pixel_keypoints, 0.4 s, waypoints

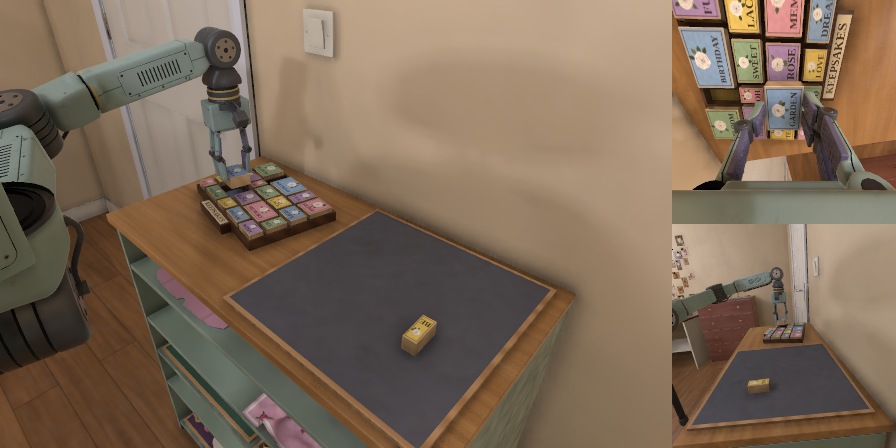R -224 -126 962, 0 85 53, -82 30 -48, 45. Base. Camera 494, 0 -84 -53

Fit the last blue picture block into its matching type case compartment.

R389338518408412515385420520 B500500500
